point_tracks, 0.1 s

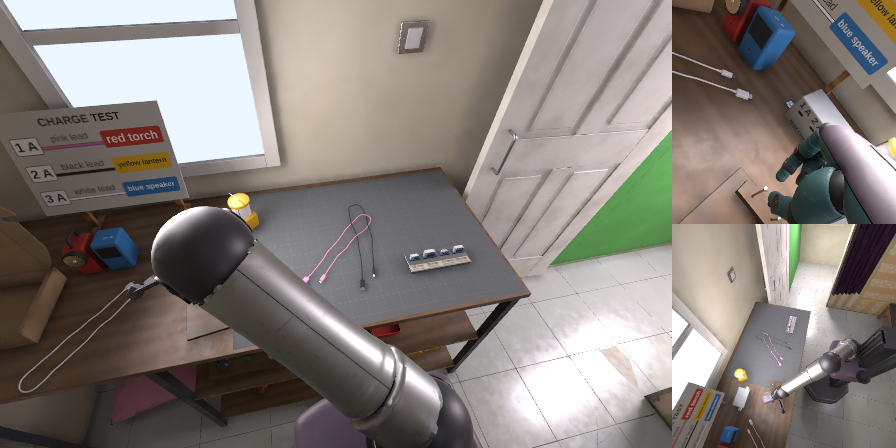R -391 164 823, 0 67 74, -61 -59 54, 4, tips 15 33 124, 15 61 126, 7 43 74, -10 40 66, -21 39 60. Base. Camera 808, 0 -68 -74
0: (173.2, 257.4, 0.734)
1: (192.2, 286.6, 0.817)
2: (189.1, 280.5, 0.829)
3: (0.015, 0.033, 0.124)
4: (0.015, 0.061, 0.126)
5: (0.007, 0.043, 0.074)
6: (-0.010, 0.040, 0.066)
7: (-0.021, 0.039, 0.060)
base: (0.000, 0.000, 0.000)

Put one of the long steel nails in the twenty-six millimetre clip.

0: (174.6, 261.6, 0.747)
1: (193.1, 290.0, 0.829)
2: (190.1, 284.0, 0.842)
3: (0.014, 0.034, 0.125)
